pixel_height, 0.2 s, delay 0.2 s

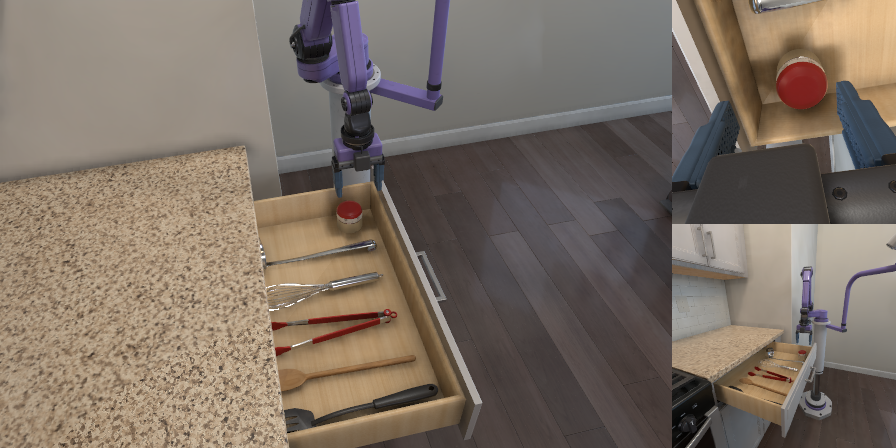R 22 737 883, 0 100 0, -98 0 -21, 80. Camera 882, -3 69 72, 100 4 0

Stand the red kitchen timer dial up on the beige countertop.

R348182138500500500500
